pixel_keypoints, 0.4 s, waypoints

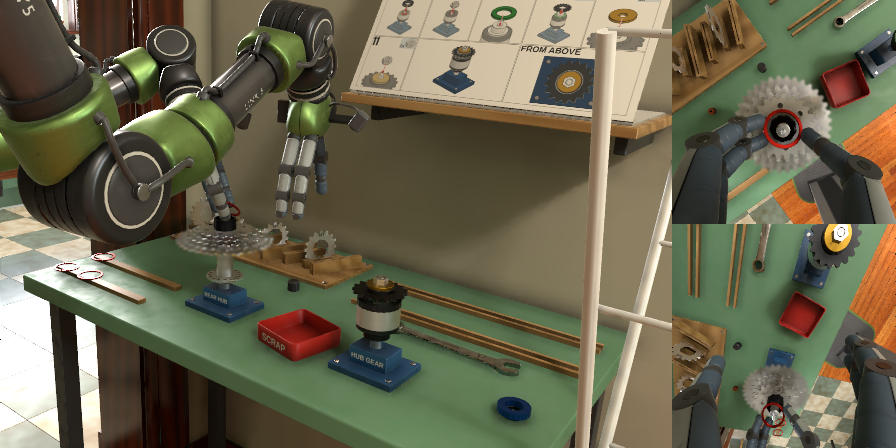R -42 -41 964, -5 96 28, -27 26 -93, 126, tips 0 -75 146, 12 74 147, -12 74 147. L -175 -29 1035, 26 90 35, 22 30 -93, 36, tips 0 27 145, 12 -28 147, -12 -24 146. Base. Camera 435, 5 -96 -28

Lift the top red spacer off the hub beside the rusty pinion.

R474331499i500500500m500500500 L362333486391447507381438489t500497500i500504499m500500500 B500500500
